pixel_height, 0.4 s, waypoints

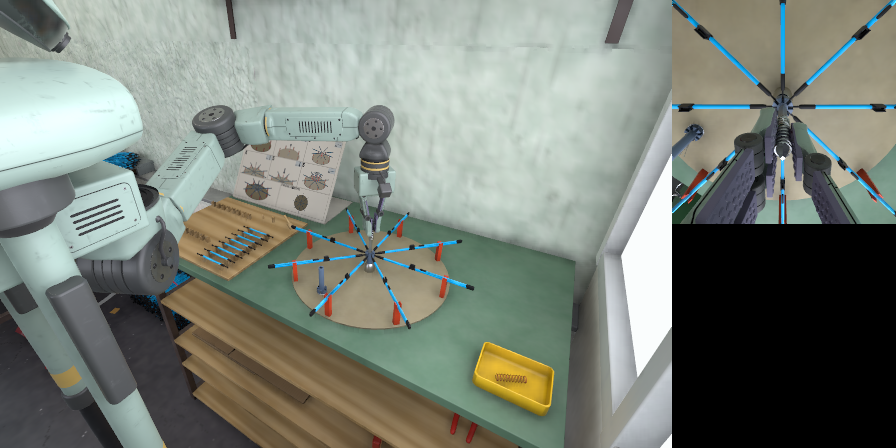R 85 421 729, 1 100 1, 98 -1 21, 11. Base. Camera 562, 0 50 87, 100 1 0

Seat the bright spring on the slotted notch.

R371237105499500500489 B500500500
